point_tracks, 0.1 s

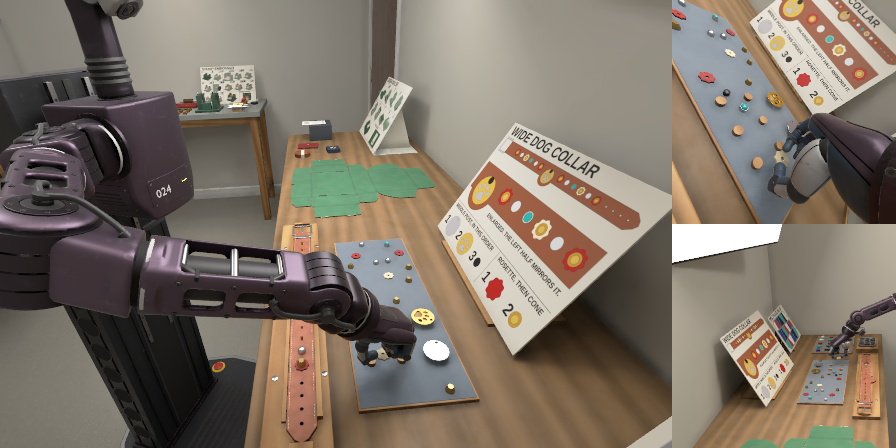R 70 196 519, 4 88 48, 90 -24 37, 9, tips 15 24 90, 15 54 92, 6 37 58, -8 34 51, -18 34 46. Camera 1339, -4 -88 -48
0: (384.7, 291.9, 0.462)
1: (374.2, 359.1, 0.513)
2: (390.5, 351.7, 0.524)
3: (0.015, 0.024, 0.090)
4: (0.015, 0.054, 0.092)
5: (0.006, 0.037, 0.058)
6: (-0.008, 0.034, 0.051)
7: (-0.018, 0.034, 0.046)

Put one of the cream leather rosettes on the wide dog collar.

0: (351.7, 280.2, 0.474)
1: (345.4, 346.4, 0.527)
2: (360.1, 340.1, 0.536)
3: (0.015, 0.025, 0.089)
4: (0.015, 0.051, 0.091)
6: (-0.008, 0.034, 0.052)
7: (-0.018, 0.033, 0.047)
